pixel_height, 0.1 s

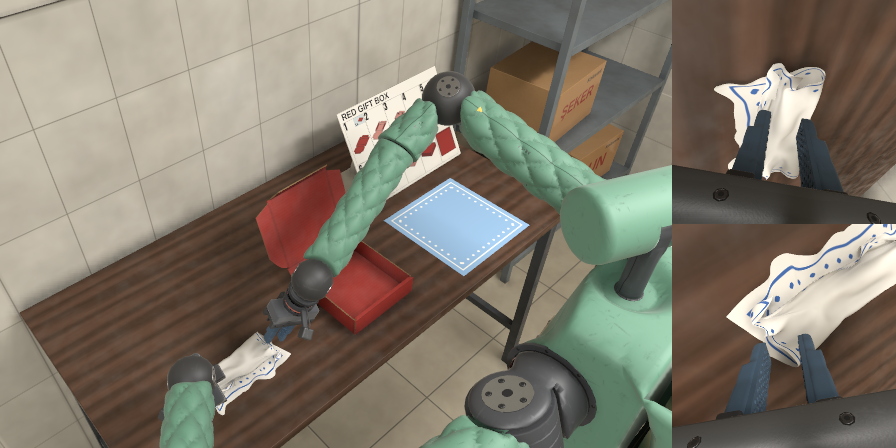R -145 1149 872, -44 90 -2, -79 -39 -47, 26. L -278 1152 742, -4 87 50, -55 -44 71, 24. Base. Camera 1214, 0 68 74, 100 0 0

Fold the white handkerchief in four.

R271334065486514497500 L208382063495499494500 B500500500
